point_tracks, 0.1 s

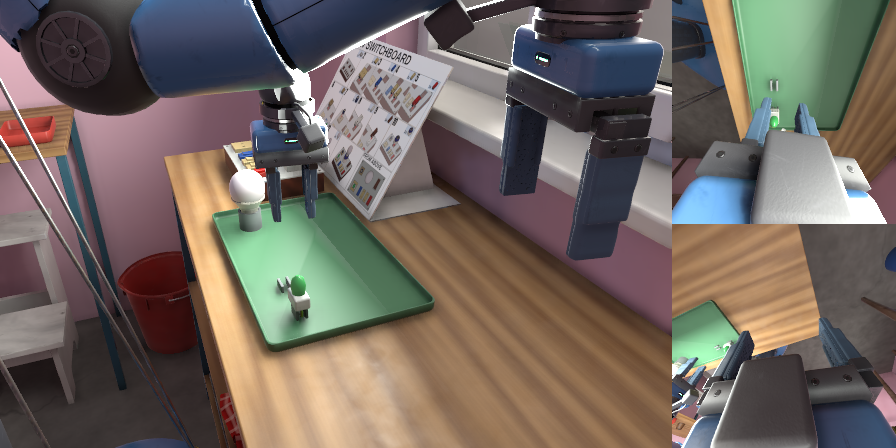R 159 -13 401, 2 89 46, 17 45 -88, 94. L -59 -22 750, 2 88 48, 98 -11 17, 36. Base. Camera 457, -2 -89 -46
0: (581.7, 36.0, 0.345)
1: (515.0, 176.2, 0.451)
2: (595.2, 242.8, 0.351)
10: (287.3, 123.9, 0.693)
11: (312.3, 205.2, 0.755)
12: (272.1, 209.6, 0.745)
base: (0.000, 0.000, 0.000)

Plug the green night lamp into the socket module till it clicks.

0: (581.9, 36.3, 0.345)
1: (515.2, 176.4, 0.451)
2: (595.4, 243.2, 0.351)
10: (289.4, 147.1, 0.656)
11: (314.6, 230.1, 0.720)
12: (273.2, 236.9, 0.705)
